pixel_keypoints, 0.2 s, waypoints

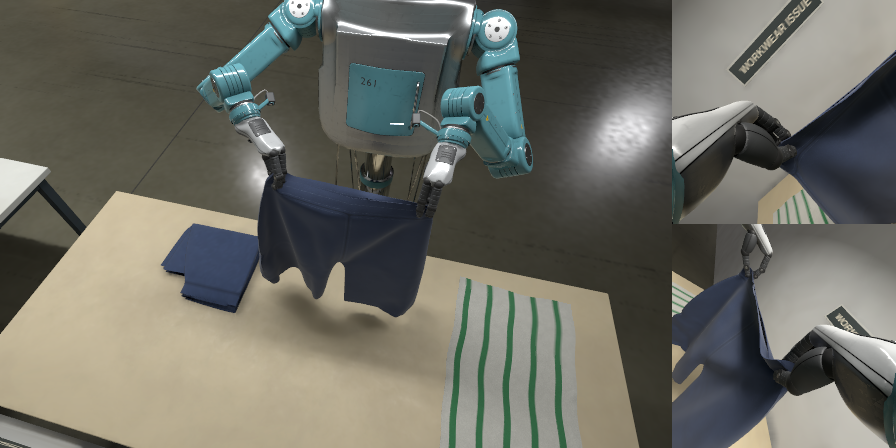R -131 -94 827, 8 83 55, 59 41 -70, 0, tips 16 45 121, 16 58 125, 4 57 124. L 184 -30 781, -12 82 56, 31 -51 81, 0, tips 19 -44 122, 23 -57 126, 4 -50 124. Base. Camera 1951, 1 -60 -80

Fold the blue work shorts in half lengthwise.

R429355500437432500441437500t502521489i503480491m500491496 L604399500589475500588481500t501476488i497523489m500507496 B500500500
